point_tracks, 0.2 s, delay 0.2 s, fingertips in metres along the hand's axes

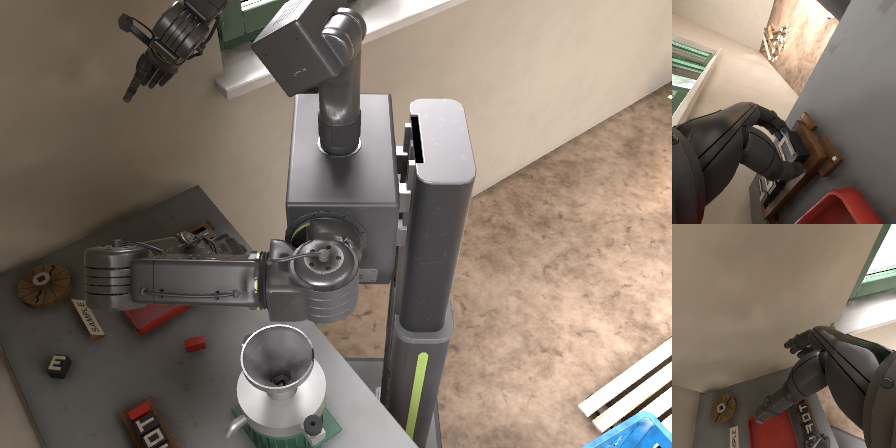R -369 -251 1189, -62 67 41, -2 -54 84, 81, tips 13 -10 103, 18 89 104, 3 90 105, -11 90 102, -24 88 86. L -244 91 1444, -22 36 90, -82 44 -38, 39, tips 13 -12 105, 20 -64 105, 5 -64 105, -9 -35 47, -18 -35 43. Base. Camera 1170, 0 -67 -74
0: (167.3, 34.6, 1.140)
1: (127.0, 96.5, 1.147)
2: (140.1, 76.7, 1.232)
3 thumb: (0.013, -0.010, 0.103)
4 index: (0.018, 0.089, 0.104)
5 middle: (0.003, 0.090, 0.105)
6 ring: (-0.011, 0.090, 0.102)
7 little: (-0.024, 0.088, 0.086)
10: (229.7, 246.2, 1.336)
11: (213.6, 270.2, 1.433)
12: (237.1, 258.0, 1.455)
13 thumb: (0.013, -0.012, 0.105)
14 index: (0.020, -0.064, 0.105)
15 middle: (0.005, -0.064, 0.105)
16 ring: (-0.009, -0.035, 0.047)
17 little: (-0.018, -0.035, 0.043)
base: (0.000, 0.000, 0.000)

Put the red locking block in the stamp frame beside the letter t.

0: (167.5, 34.5, 1.140)
1: (127.2, 96.4, 1.147)
2: (140.3, 76.6, 1.232)
10: (217.6, 253.3, 1.280)
11: (199.6, 278.8, 1.377)
12: (232.8, 264.1, 1.402)
13 thumb: (0.013, -0.005, 0.105)
14 index: (0.020, -0.074, 0.106)
15 middle: (0.005, -0.073, 0.105)
16 ring: (-0.009, -0.034, 0.052)
17 little: (-0.018, -0.034, 0.047)
